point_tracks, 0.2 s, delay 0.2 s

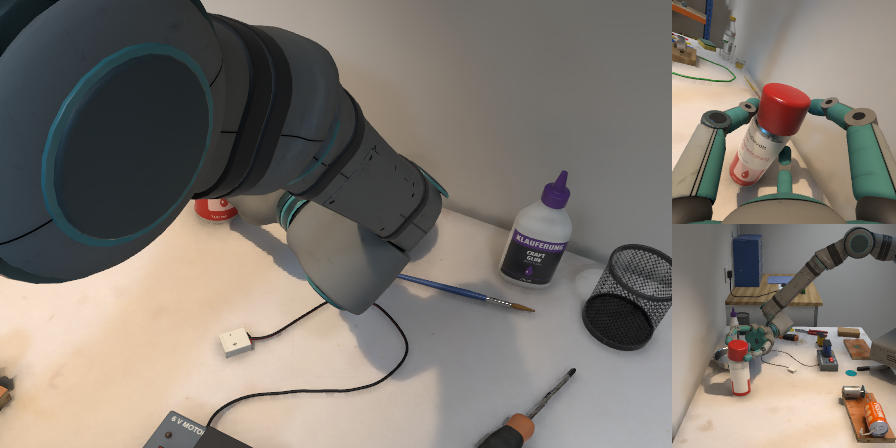R -135 -124 781, -54 -57 62, 84 -28 47, 82, tips 0 -48 187, 41 23 181, -49 30 179. Camera 601, 6 -72 -69
0: (271.2, 173.1, 0.707)
1: (185.9, 131.0, 0.757)
2: (262.2, 114.2, 0.805)
3: (0.000, -0.048, 0.187)
4: (0.041, 0.023, 0.181)
5: (-0.049, 0.030, 0.179)

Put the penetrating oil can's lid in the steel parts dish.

0: (271.2, 166.7, 0.700)
1: (191.2, 123.1, 0.754)
2: (256.6, 109.5, 0.796)
3: (0.000, -0.036, 0.185)
4: (0.036, 0.015, 0.179)
5: (-0.046, 0.025, 0.178)
